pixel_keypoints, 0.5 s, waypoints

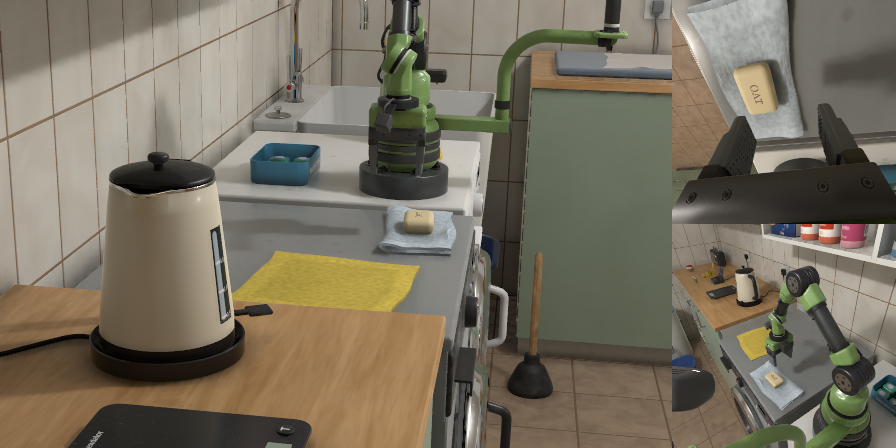R 104 -100 1916, -1 96 29, -99 -4 9, 66. Camera 578, 1 -96 -29

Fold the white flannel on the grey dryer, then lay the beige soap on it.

R550295499574401499524397499
